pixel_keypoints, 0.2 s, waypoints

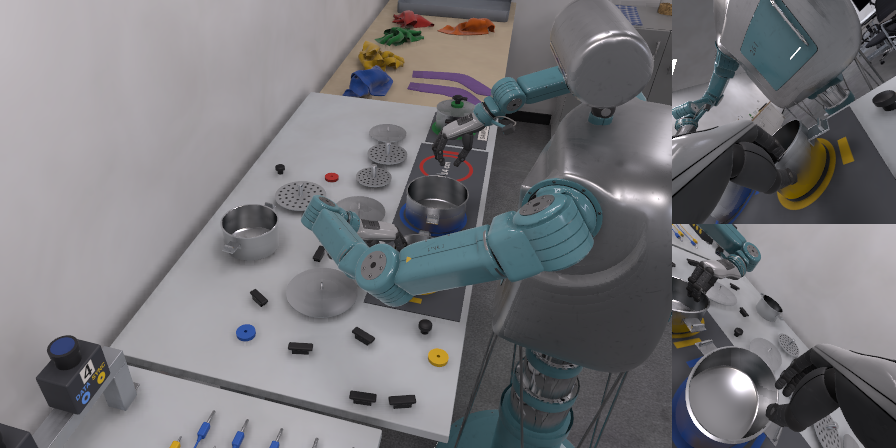R 302 -167 1543, -10 79 60, -99 -12 -2, 22, tips 15 28 124, 21 66 125, 4 65 125. L 135 85 1370, 37 71 60, -92 39 10, 0, tips 15 -42 124, 22 -56 125, 4 -56 125. Base. Camera 1796, 0 -80 -60

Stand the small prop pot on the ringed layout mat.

R622344500621406500603403500t500500500i500500500m500500500 L539499500t500499500i500501500m500501499
